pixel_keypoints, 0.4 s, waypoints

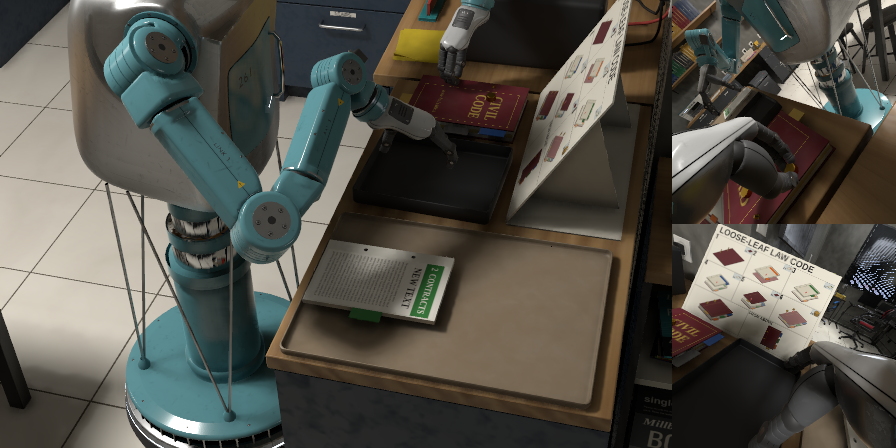R 139 -123 1792, 16 53 83, 94 17 -29, 96, tips 15 -12 123, 21 106 124, 4 106 125. L 236 -296 2087, 5 77 64, 51 -57 64, 10, tips 14 -35 123, 23 -60 124, 7 -60 125. Base. Camera 1143, -5 -78 -63

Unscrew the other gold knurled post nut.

R573326500548383500613399500 L617198501615273499618281501t501494498i500503499m500504498 B500500500
